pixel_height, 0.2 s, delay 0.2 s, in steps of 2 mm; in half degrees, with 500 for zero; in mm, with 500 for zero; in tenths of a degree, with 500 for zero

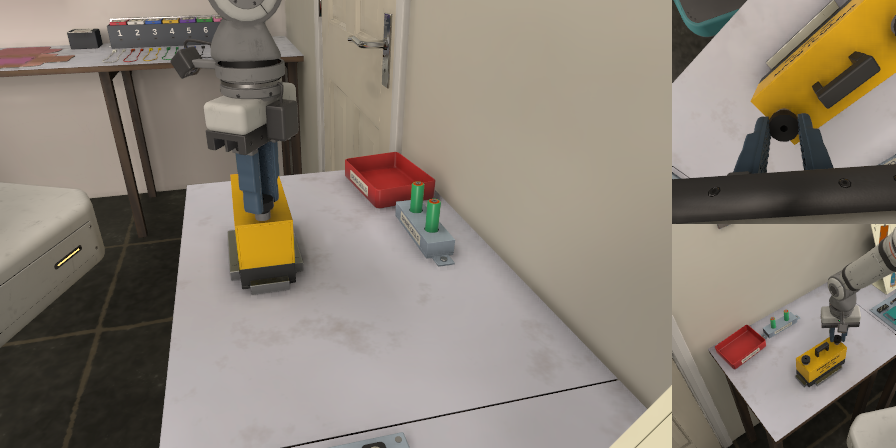R -89 243 505, -1 100 0, 40 0 92, 25. Base. Camera 1182, 0 49 87, 100 1 0

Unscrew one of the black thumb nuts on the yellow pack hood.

R260195470500458500515 B500500500
